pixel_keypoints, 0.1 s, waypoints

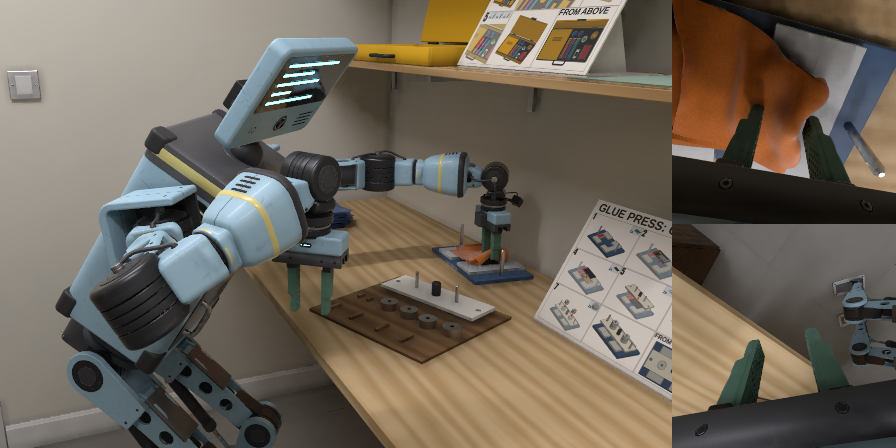R -41 128 1026, -1 96 28, -96 -9 26, 40. L 415 76 1734, 0 96 27, 26 26 -93, 38. Base. Camera 613, 0 -96 -28

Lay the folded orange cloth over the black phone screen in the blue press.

R474511500492621500456614500 L657476495659547493648536498 B499500500
